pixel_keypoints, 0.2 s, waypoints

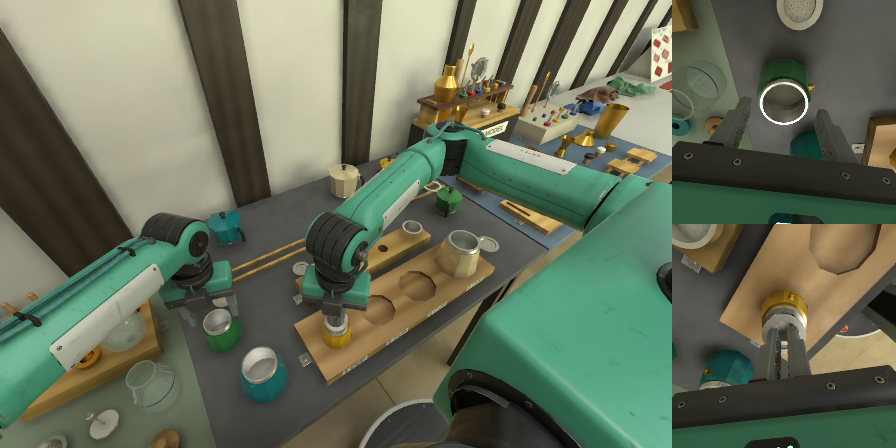R 0 179 577, -1 74 68, 98 13 -13, 8. L -241 177 590, 0 75 67, 96 -18 21, 68. Base. Camera 619, 0 -74 -68

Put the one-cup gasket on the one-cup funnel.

R500579501491634501508639500 L359574500 B500500500
